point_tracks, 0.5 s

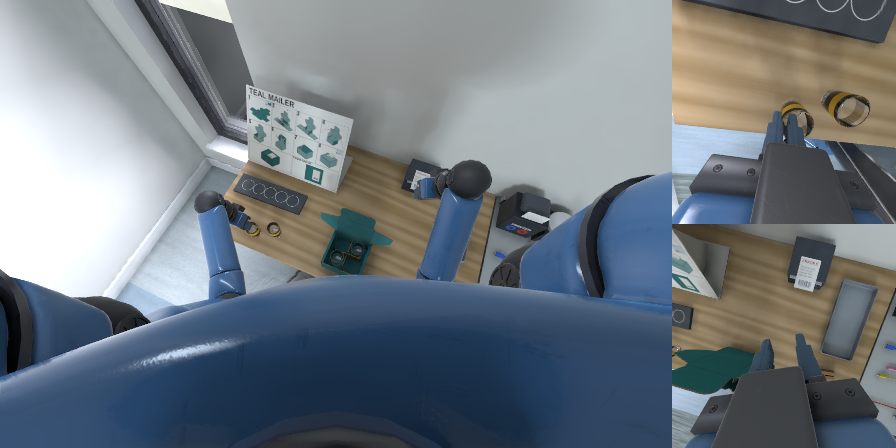R 252 -87 707, -2 -1 100, 100 -4 2, 33. L -328 5 912, 12 28 95, 92 34 -21, 9. Base. Camera 1697, 0 -37 -93
0: (443.2, 186.2, 0.587)
1: (414.6, 192.5, 0.707)
2: (433.3, 191.9, 0.708)
10: (228.1, 214.1, 0.798)
11: (248.7, 225.6, 0.909)
12: (242.1, 222.9, 0.915)
base: (0.000, 0.000, 0.000)

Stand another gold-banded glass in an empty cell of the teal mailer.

0: (443.1, 186.2, 0.587)
1: (414.6, 192.5, 0.707)
2: (433.3, 191.8, 0.708)
10: (224.0, 215.7, 0.765)
11: (245.7, 228.2, 0.876)
12: (239.8, 224.8, 0.882)
